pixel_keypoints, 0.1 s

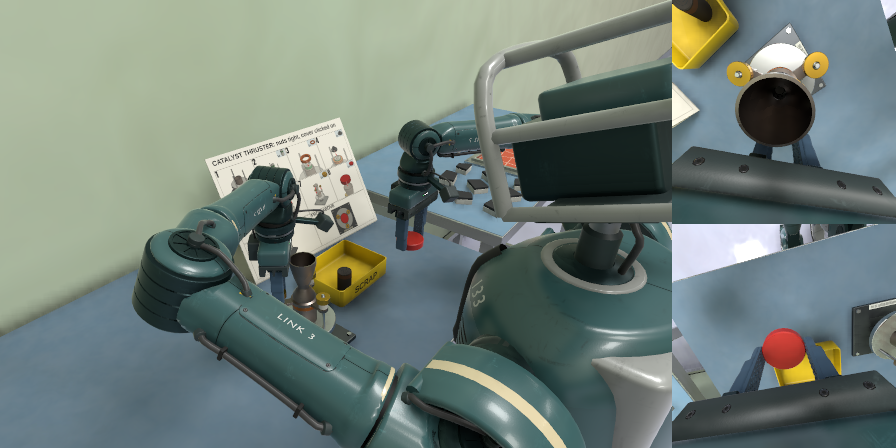R 151 28 979, 0 86 50, -64 39 -67, 54. L -102 121 860, 0 86 50, 2 50 -86, 22. Base. Camera 672, 0 -86 -50

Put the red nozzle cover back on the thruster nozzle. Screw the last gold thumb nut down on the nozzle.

R577439500581509497564529503 L439513499440615492443585507 B500500500
